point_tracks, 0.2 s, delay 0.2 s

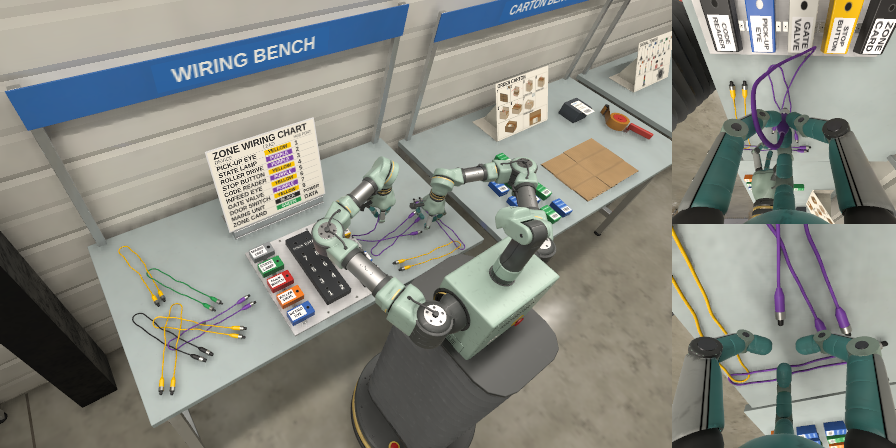R 362 -8 1690, -9 63 77, 25 -74 63, 30, tips 0 -23 132, 20 11 133, -19 11 132. L 157 -29 1507, 3 57 82, -90 -35 27, 8, tips 0 11 145, 11 -6 146, -11 -5 146. Base. Camera 1332, 9 -63 -77
0: (433.7, 200.8, 1.597)
1: (424.9, 225.6, 1.674)
2: (426.4, 216.5, 1.706)
3: (0.000, -0.023, 0.132)
4: (0.020, 0.011, 0.133)
5: (-0.019, 0.011, 0.132)
10: (381.1, 193.8, 1.408)
11: (375.3, 213.5, 1.511)
12: (382.7, 216.2, 1.503)
13: (0.000, 0.011, 0.145)
14: (0.011, -0.006, 0.146)
15: (-0.011, -0.005, 0.146)
base: (0.000, 0.000, 0.000)

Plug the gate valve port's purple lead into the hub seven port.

0: (433.7, 200.9, 1.598)
1: (424.9, 225.6, 1.674)
2: (426.3, 216.5, 1.706)
3: (0.000, -0.024, 0.132)
4: (0.020, 0.011, 0.132)
5: (-0.020, 0.011, 0.132)
10: (383.4, 191.9, 1.412)
11: (374.7, 215.1, 1.504)
12: (380.2, 215.0, 1.506)
13: (0.000, -0.003, 0.137)
14: (-0.011, 0.006, 0.132)
15: (0.009, 0.005, 0.133)
